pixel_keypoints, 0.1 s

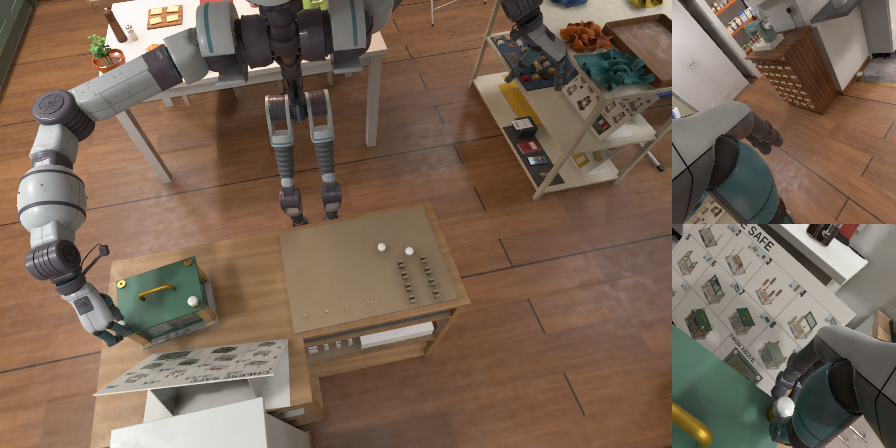R -594 278 1059, 4 51 86, 45 76 -47, 21, tips 21 36 153, 34 76 155, 9 78 155. L 604 -436 1171, 5 51 86, -96 -21 18, 119, tips 22 14 152, 30 -130 154, 6 -130 154. Base. Camera 1210, -4 -52 -86

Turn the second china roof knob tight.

R260628500286643496284655504t503525493i498489495m499490495 L712232500 B500500500
